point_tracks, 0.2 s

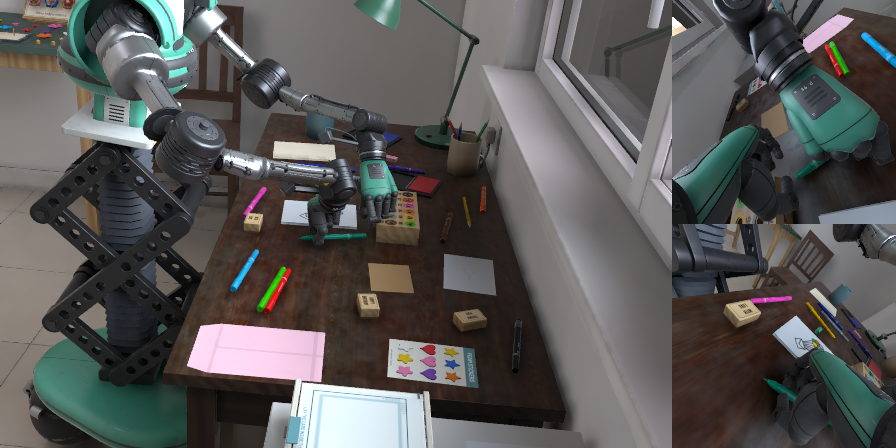R -44 40 1668, -8 89 44, -21 -45 87, 0, tips 18 35 106, 19 55 107, 6 45 63, -10 43 56, -22 42 51. L 68 0 1670, -6 89 46, -20 -46 86, 15, tips 17 -26 106, 17 -68 108, 6 -43 74, -10 -41 66, -21 -39 59. Base. Camera 780, 8 -89 -44
0: (318.8, 191.0, 1.615)
1: (315.7, 243.5, 1.660)
2: (313.9, 239.1, 1.677)
3: (0.018, 0.035, 0.106)
4: (0.019, 0.055, 0.107)
5: (0.006, 0.045, 0.063)
6: (-0.010, 0.043, 0.056)
7: (-0.022, 0.042, 0.051)
10: (370.8, 172.6, 1.614)
11: (364.3, 219.4, 1.685)
12: (368.0, 226.8, 1.655)
13: (0.017, -0.026, 0.106)
14: (0.017, -0.068, 0.108)
15: (0.006, -0.043, 0.074)
16: (-0.010, -0.041, 0.066)
17: (-0.021, -0.039, 0.059)
base: (0.000, 0.000, 0.000)

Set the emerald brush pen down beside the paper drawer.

0: (318.8, 192.5, 1.617)
1: (315.7, 244.9, 1.661)
2: (313.9, 240.5, 1.678)
3: (0.021, 0.054, 0.096)
4: (0.024, 0.035, 0.090)
6: (-0.011, 0.043, 0.055)
7: (-0.021, 0.042, 0.051)
10: (370.9, 172.8, 1.614)
11: (364.3, 219.6, 1.685)
12: (368.1, 227.1, 1.654)
13: (0.017, -0.025, 0.106)
15: (0.006, -0.044, 0.074)
17: (-0.021, -0.040, 0.058)
